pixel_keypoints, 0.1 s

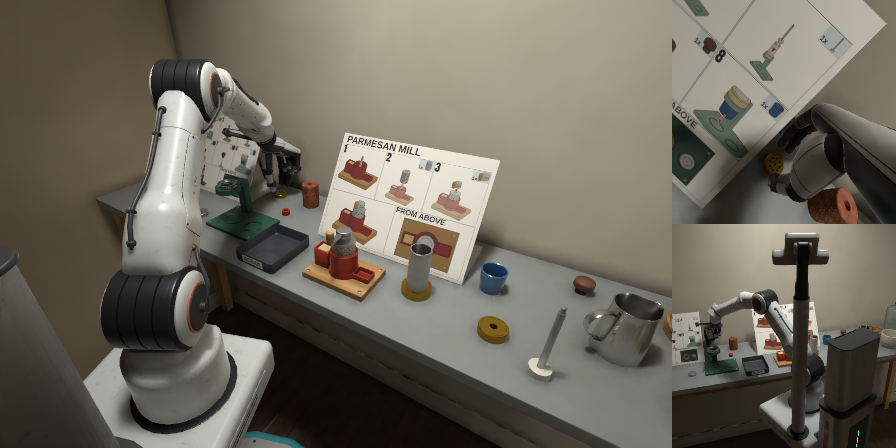R -198 -139 1266, 1 87 50, 38 -46 80, 50, tips 21 31 177, 34 102 178, 9 102 178, -14 57 93, -30 55 84. Base. Camera 1388, -1 -86 -51

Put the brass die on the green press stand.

R439392503436448499448435505t500500500m500499500r500500501l501500500
